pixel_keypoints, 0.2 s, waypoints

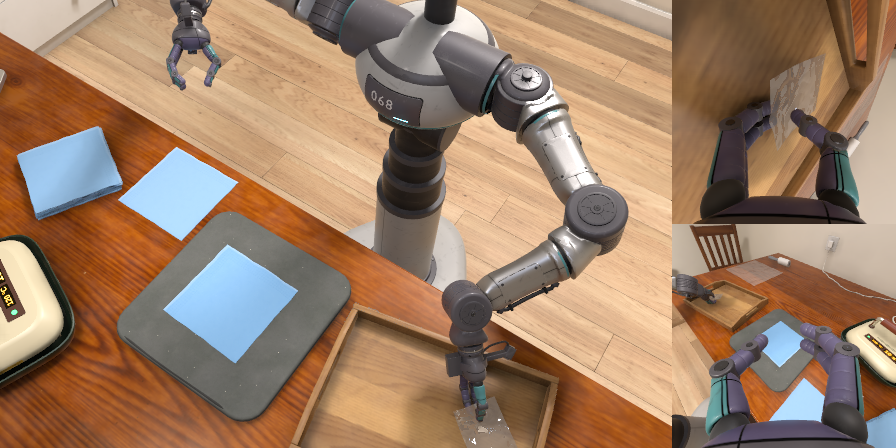R -212 -215 997, 12 96 -25, -98 8 -20, 26, tips 0 -19 96, 8 18 97, -8 18 97. L 212 281 1000, 14 96 26, 15 24 -96, 11, tips 0 11 96, 8 -11 97, -8 -11 97. Camera 1011, -1 -57 -82

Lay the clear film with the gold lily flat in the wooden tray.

R353181500376284501342286500i500500500m500500500 L631668500644788493633765507t500507499i500492500m500493500
